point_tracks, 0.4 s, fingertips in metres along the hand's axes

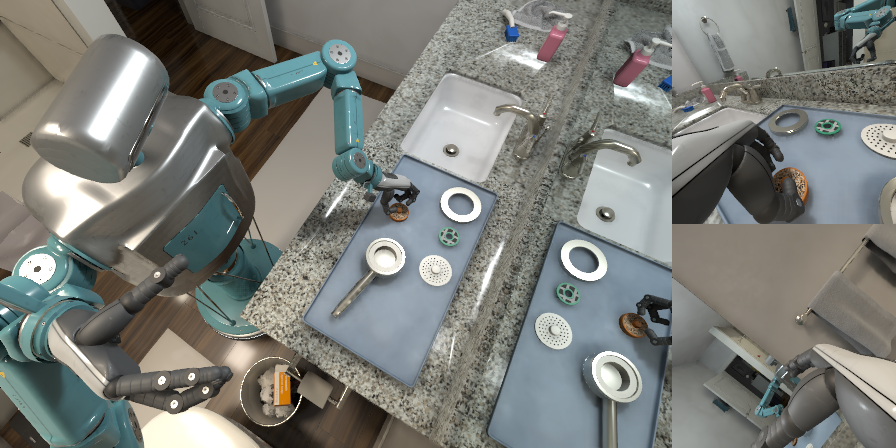R -137 90 322, 89 -45 9, 45 80 -39, 96, tips 15 -12 123, 21 106 124, 4 106 125. L 185 -42 945, 27 72 64, -89 45 -13, 16, tips 17 -25 107, 17 -69 107, 6 -43 75. Base. Camera 879, -3 -44 -90
0: (72.1, 378.3, 0.311)
1: (175.8, 265.1, 0.345)
2: (210.4, 375.8, 0.300)
3 thumb: (0.015, -0.012, 0.123)
4 index: (0.021, 0.106, 0.124)
5 middle: (0.004, 0.106, 0.125)
10: (394.1, 173.4, 0.869)
11: (395.3, 211.0, 0.942)
12: (406.3, 205.4, 0.947)
13 thumb: (0.017, -0.025, 0.107)
14 index: (0.017, -0.069, 0.107)
15 middle: (0.006, -0.043, 0.075)
base: (0.000, 0.000, 0.000)

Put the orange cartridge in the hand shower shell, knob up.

0: (71.8, 378.2, 0.311)
1: (175.7, 264.9, 0.345)
2: (210.2, 375.7, 0.300)
10: (392.8, 174.8, 0.877)
11: (394.2, 212.0, 0.950)
12: (405.1, 206.4, 0.955)
13 thumb: (0.017, -0.026, 0.106)
15 middle: (0.006, -0.044, 0.075)
